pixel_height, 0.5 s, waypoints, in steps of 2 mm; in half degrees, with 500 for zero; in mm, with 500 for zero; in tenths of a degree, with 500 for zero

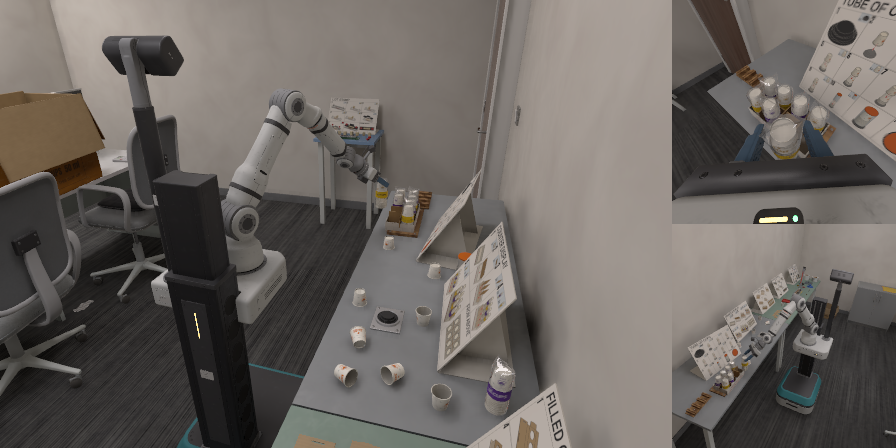R 188 607 1673, 69 61 38, 48 0 -88, 53. Base. Camera 1606, -1 43 90, 100 1 0

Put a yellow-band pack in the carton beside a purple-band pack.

R394181494499501499489 B500500500
